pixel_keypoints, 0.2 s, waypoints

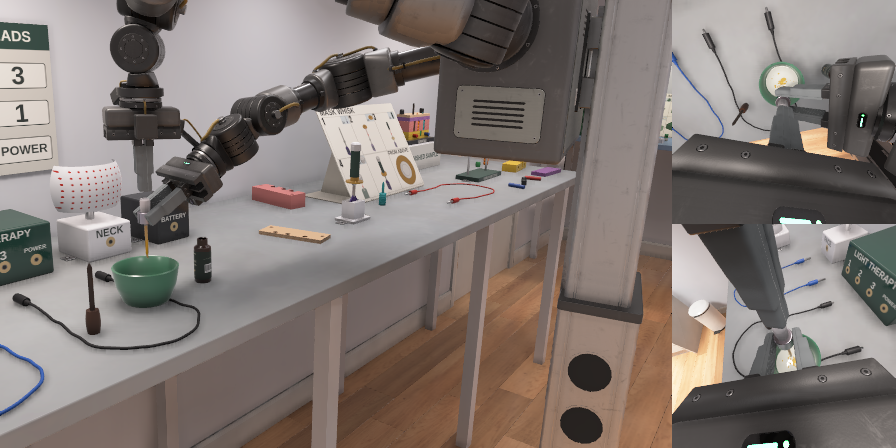R -307 -16 1010, -59 65 -49, -74 -20 64, 24. L -308 -65 996, -4 97 26, 90 -8 44, 0. Base. Camera 403, 4 -97 -26

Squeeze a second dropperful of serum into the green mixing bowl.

R363418500316486507309483493 L306326500317438501301439499 B500500500
